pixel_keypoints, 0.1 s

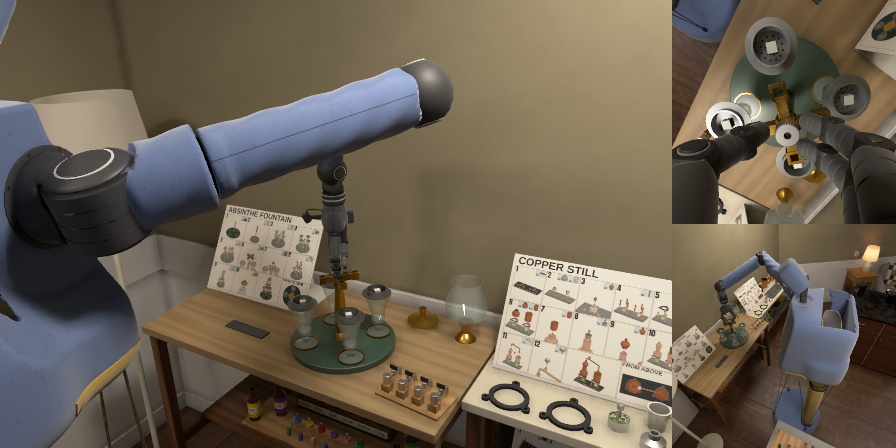R 5 111 1537, 6 94 35, 7 -35 93, 30, tips 0 -27 177, 15 26 179, -15 25 178. Base. Camera 891, -6 -93 -35

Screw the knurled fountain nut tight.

R499498500505566498498554502t500501500i500500500m500500500 B500500500
